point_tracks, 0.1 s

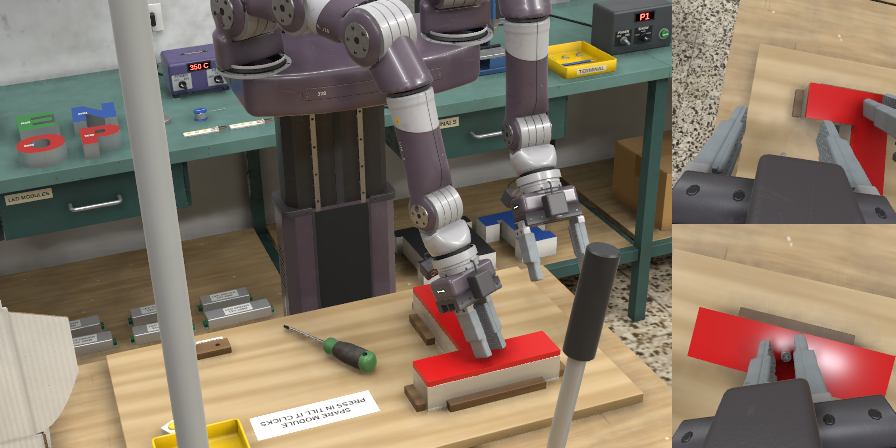R 231 184 1579, 36 93 7, -74 33 -58, 23. L 351 69 1633, 22 97 -10, -95 19 -24, 74. Base. Camera 1854, -5 -89 -46
0: (459.3, 270.9, 1.571)
1: (496.7, 338.6, 1.591)
2: (478.2, 349.9, 1.567)
10: (541.2, 192.9, 1.646)
11: (532.0, 272.9, 1.622)
12: (586.2, 261.1, 1.645)
base: (0.000, 0.000, 0.000)

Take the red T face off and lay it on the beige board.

0: (459.1, 272.1, 1.573)
1: (496.5, 339.7, 1.593)
2: (478.0, 351.0, 1.568)
10: (541.2, 192.9, 1.646)
11: (532.0, 273.0, 1.622)
12: (586.2, 261.2, 1.645)
